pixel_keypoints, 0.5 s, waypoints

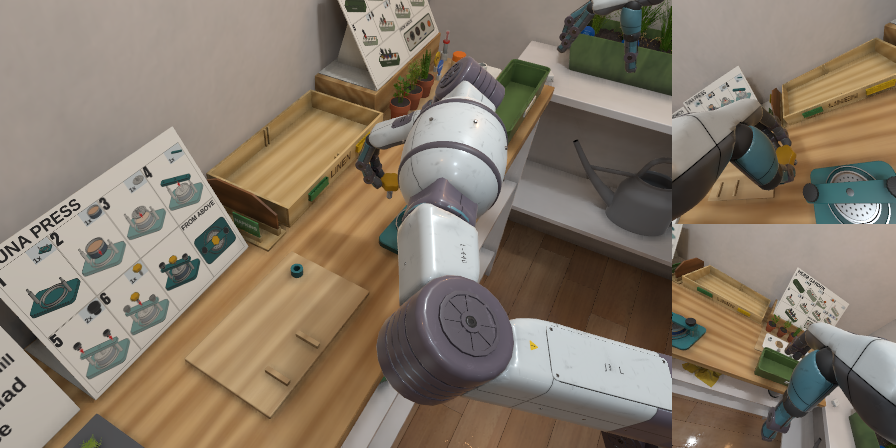R 553 -360 1124, 0 71 70, -76 -46 47, 119, tips 21 -14 152, 30 130 154, 6 130 155. L 109 -90 1040, 1 71 70, 96 19 -20, 31, tips 22 -32 153, 34 -82 155, 9 -83 154. Camera 1756, 0 -71 -70

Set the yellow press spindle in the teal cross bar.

R779160500791261500727231500t500500500i500500500m500500500 L599357555600430555583430545t501484496i499508498m500507498
